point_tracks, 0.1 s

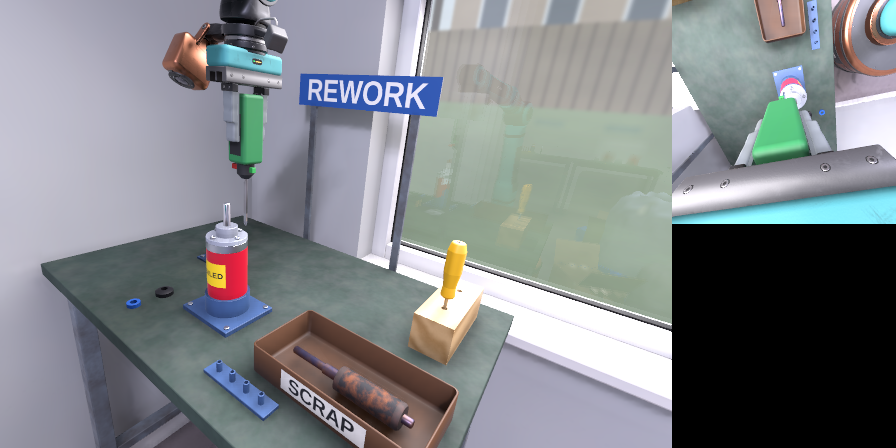R -146 -147 551, -9 94 32, -58 21 -79, 42. Camera 1168, 9 -94 -32
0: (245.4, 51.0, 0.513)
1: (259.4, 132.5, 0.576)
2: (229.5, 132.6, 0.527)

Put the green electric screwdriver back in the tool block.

0: (256.2, 86.8, 0.497)
1: (267.3, 166.8, 0.556)
2: (242.2, 169.6, 0.515)
